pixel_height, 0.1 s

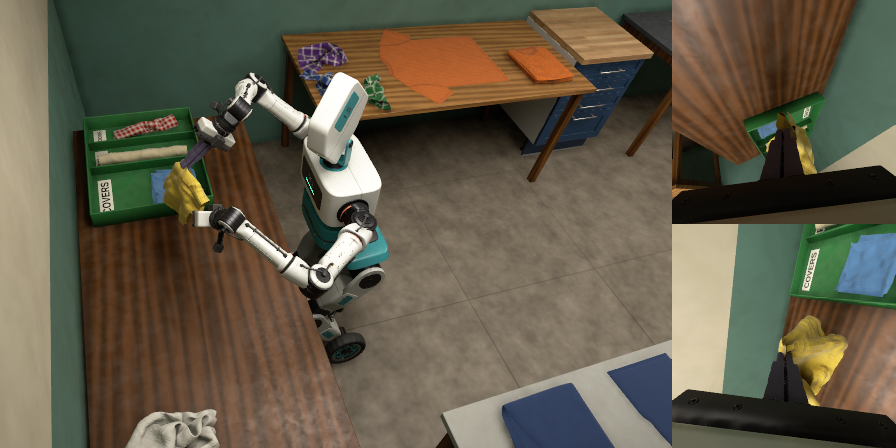R -336 1201 1267, -64 71 -29, 65 70 30, 2. L -286 1319 1150, -51 65 56, -86 -34 -39, 2. Base. Camera 1606, 9 74 66, 99 -12 0

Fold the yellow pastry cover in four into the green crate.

R185164406500500500498 L198212315485499508498 B500500500
